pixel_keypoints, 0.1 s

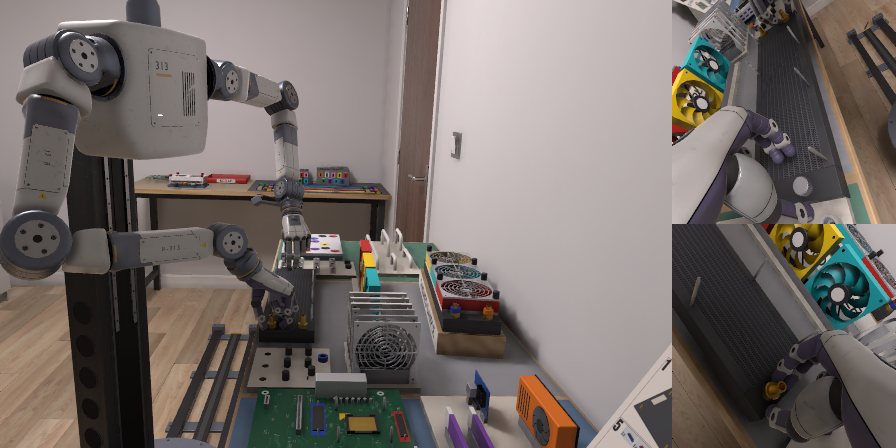R -137 212 1084, -3 97 22, 89 -7 45, 23, tips 14 27 124, 23 64 125, 6 66 125, -10 40 66, -22 39 59. L -133 111 1457, -3 98 20, -28 -20 94, 50, tips 17 -4 125, 24 -68 126, 6 -68 125, -10 -40 66, -21 -39 59. Base. Camera 1299, 3 -97 -22

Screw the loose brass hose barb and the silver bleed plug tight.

R436563507428644508443639506t501500500i500499500m500500500r500500500l500500500 L454482497451539494456546499t499491501i500500500m500500500r500500500l501500500 B500500500
